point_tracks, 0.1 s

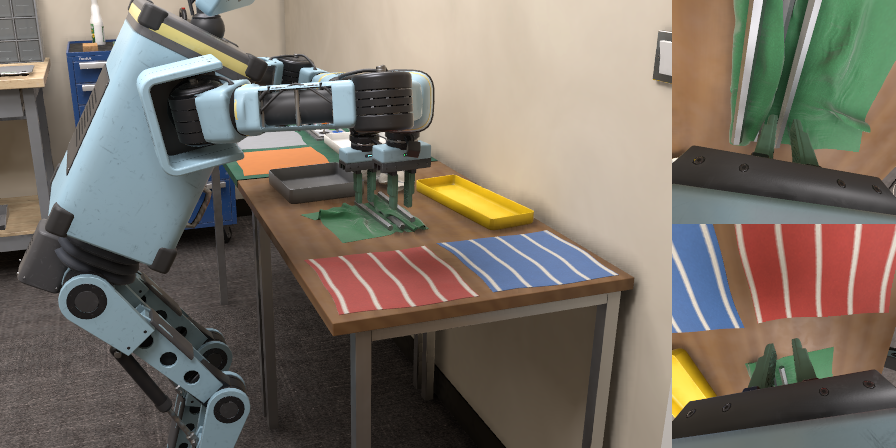R 133 -46 1607, 0 94 34, -92 14 -38, 23. L 68 -64 1848, 2 94 33, -93 14 -34, 20. Base. Camera 1381, -1 -94 -34
0: (401.1, 144.2, 1.566)
1: (408.8, 199.5, 1.615)
2: (390.3, 202.2, 1.599)
10: (363.5, 146.8, 1.808)
11: (356.1, 197.1, 1.842)
12: (371.4, 195.0, 1.855)
base: (0.000, 0.000, 0.000)

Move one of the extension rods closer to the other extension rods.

0: (401.1, 144.2, 1.566)
1: (408.9, 199.6, 1.615)
2: (390.4, 202.2, 1.599)
10: (363.5, 147.2, 1.808)
11: (356.2, 197.5, 1.842)
12: (371.5, 195.4, 1.855)
